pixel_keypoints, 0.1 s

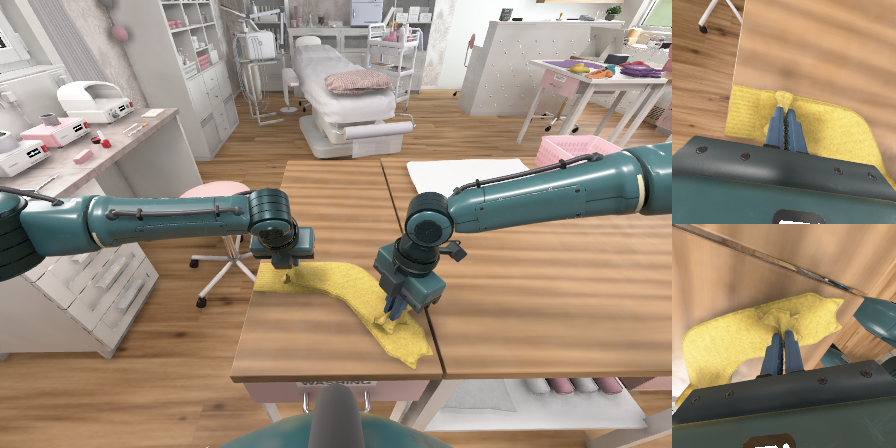R 105 160 495, -12 80 59, 53 55 -65, 5. L -95 79 581, 1 45 89, 100 -1 -1, 4. Base. Head 0 40. Camera 1281, 0 -77 -64

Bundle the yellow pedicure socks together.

R571566513550628507557640515 L443529508458560507450560507
